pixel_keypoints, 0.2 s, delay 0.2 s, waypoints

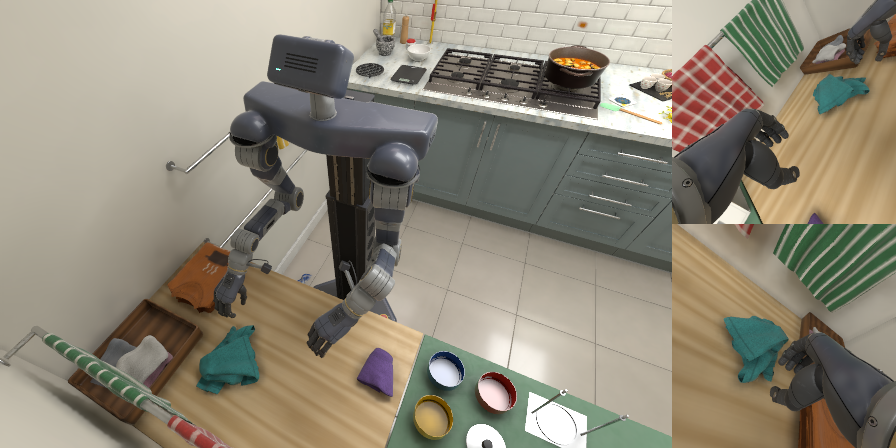R -323 274 1108, 1 72 70, -52 60 -61, 35, tips 15 21 124, 21 72 125, 4 71 126, -12 72 122, -27 74 110. L -28 311 924, -10 72 69, 87 -27 41, 47, tips 15 -16 125, 21 -78 125, 4 -78 125, -13 -78 122, -28 -80 109. Base. Camera 1899, -6 -66 -75

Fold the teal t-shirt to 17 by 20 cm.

R401608523414630519404645526t500501500i500500500m500500500r500499500l499499500 L493633500498661499479675502t500501500i500500500m500500500r500501499l499501500 B500500500
